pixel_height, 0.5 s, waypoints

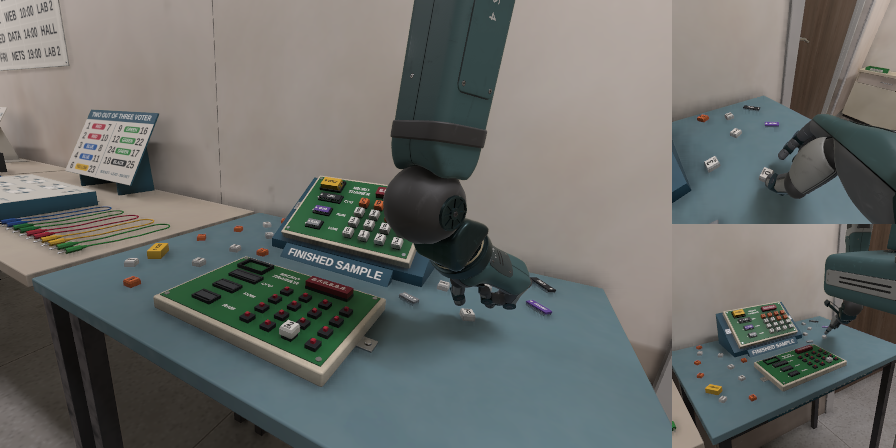R 214 230 423, 6 83 56, 99 0 -11, 15, tips 15 26 125, 15 68 126, 7 43 75. Base. Camera 272, 2 29 96, 100 -5 0

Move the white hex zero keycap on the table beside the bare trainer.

R469311014502499500501t500500500i500500500m500500500 B500500500
